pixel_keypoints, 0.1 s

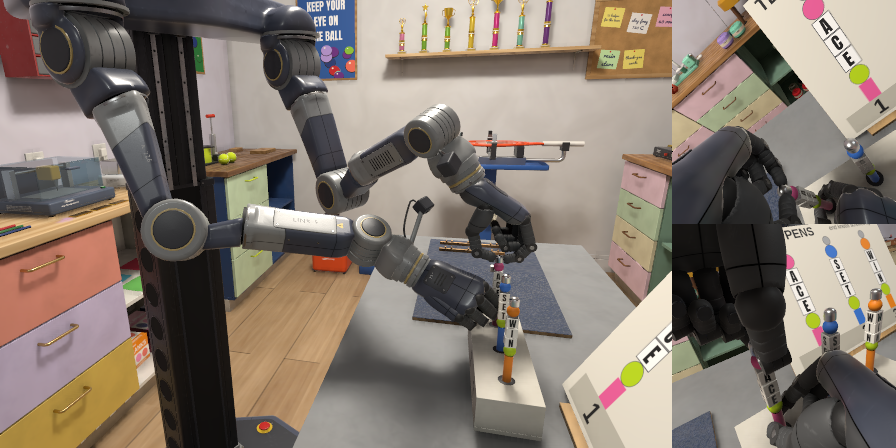R 259 142 704, 73 56 41, 42 11 -90, 0, tips 15 35 124, 17 56 126, 7 44 64, -10 42 57, -22 42 52. L 260 63 689, 2 96 27, -97 -5 24, 3, tips 19 -33 106, 18 -58 108, 6 -45 79, -10 -41 70, -22 -39 63. Base. Camera 412, -2 -96 -28

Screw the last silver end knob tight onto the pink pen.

R611573500653626497660630503t500506498i501491497m500500500r500499500l501500500 L667447500654557499667558501t500498500i501503500m500500500r500500500l500500500
